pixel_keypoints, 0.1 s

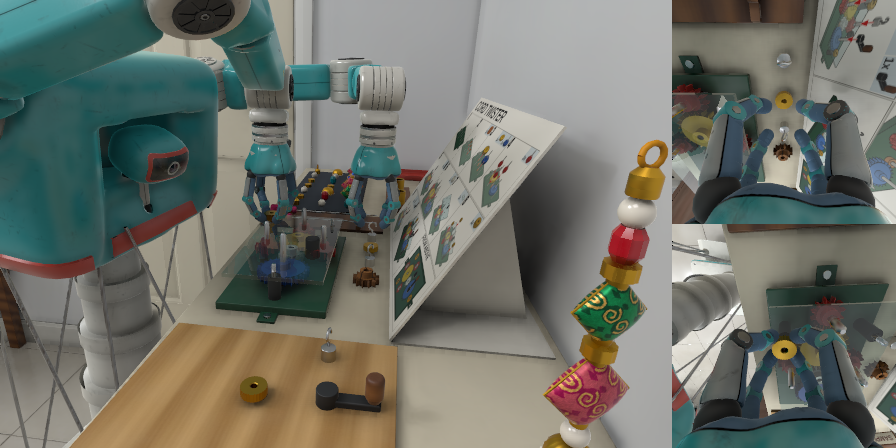R -113 -17 768, -4 94 34, 58 30 -76, 21, tips 0 -17 123, 18 0 123, 0 17 123, -17 0 122. L 64 -12 762, -3 94 34, 78 -19 59, 40, tips 0 26 123, 27 0 124, 0 -27 124, -27 0 124. Base. Camera 314, 3 -94 -34

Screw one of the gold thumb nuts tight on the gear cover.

R434381501433477506438490494t500498500i502500500m500502500r498500500 L540386500547483498524492502t500500500i500500500m500500500r500500500 B500500500
